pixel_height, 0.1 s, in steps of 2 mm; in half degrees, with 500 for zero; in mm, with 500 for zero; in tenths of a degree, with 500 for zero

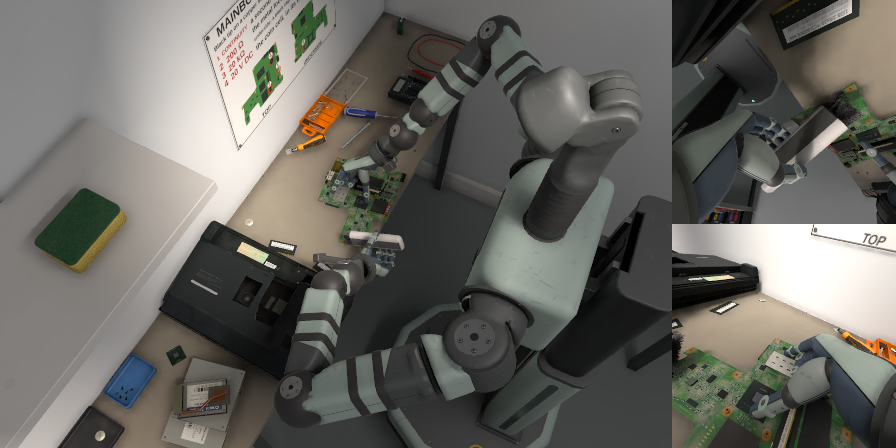R -8 1206 755, -19 81 -55, -94 1 34, 54, tips 13 -6 104, 13 84 105, 5 37 63, -9 34 56. L 57 1166 596, 31 18 93, -33 -90 28, 36, tips 11 -13 105, 18 -61 105, 4 -62 105, -11 -63 102. Base. Camera 1971, -3 87 49, 100 4 0

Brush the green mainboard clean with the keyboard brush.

R349194380500500499497t498502500i498500500m500500500r500499499 L383243403500500499485t504484497i499506499m500504499r500501500 B500500500
